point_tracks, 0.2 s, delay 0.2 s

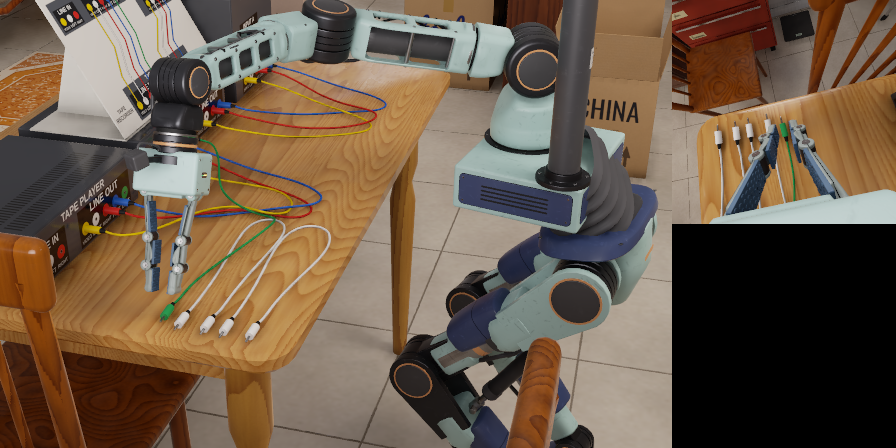R -246 77 1461, -10 99 7, -97 -11 23, 21. Base. Camera 1571, -1 -88 -47
0: (169.9, 193.4, 1.452)
1: (176.2, 278.7, 1.456)
2: (149.6, 275.2, 1.465)
base: (0.000, 0.000, 0.000)

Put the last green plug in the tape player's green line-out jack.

0: (171.2, 198.0, 1.458)
1: (178.1, 283.0, 1.461)
2: (151.5, 279.7, 1.471)
